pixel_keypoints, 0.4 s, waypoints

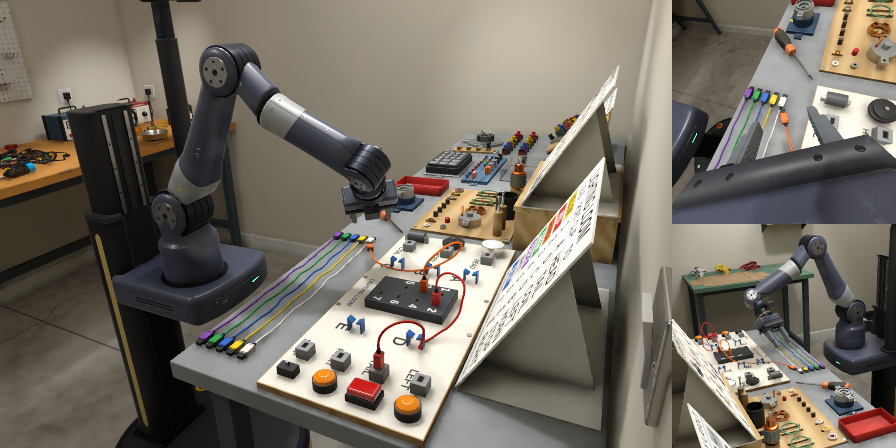R 80 -20 1121, 10 37 92, 99 -15 -4, 66. Base. Camera 511, -6 -93 -37

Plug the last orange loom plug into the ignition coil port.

R530484524514504529550503524 B500500500
